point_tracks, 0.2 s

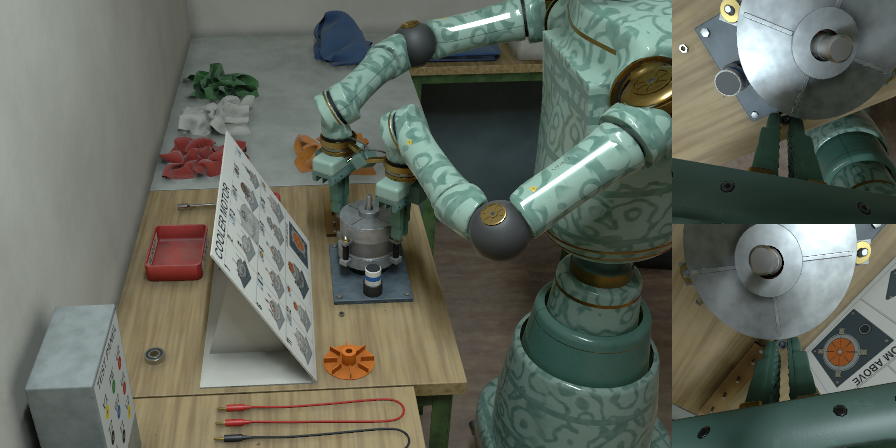R 7 -38 1618, 2 85 53, -57 44 -69, 9. L 119 13 1535, 0 84 53, 57 -44 69, 9. Base. Camera 946, -1 -85 -53
0: (337.6, 149.1, 1.555)
1: (343.0, 200.4, 1.628)
2: (334.5, 206.8, 1.608)
10: (401.6, 173.5, 1.471)
11: (402.6, 226.3, 1.545)
12: (394.5, 233.2, 1.525)
base: (0.000, 0.000, 0.000)

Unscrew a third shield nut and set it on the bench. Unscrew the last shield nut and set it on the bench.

0: (336.8, 149.9, 1.553)
1: (339.3, 201.2, 1.627)
2: (336.3, 207.8, 1.605)
10: (402.2, 173.2, 1.472)
11: (400.2, 225.5, 1.547)
12: (397.9, 232.9, 1.526)
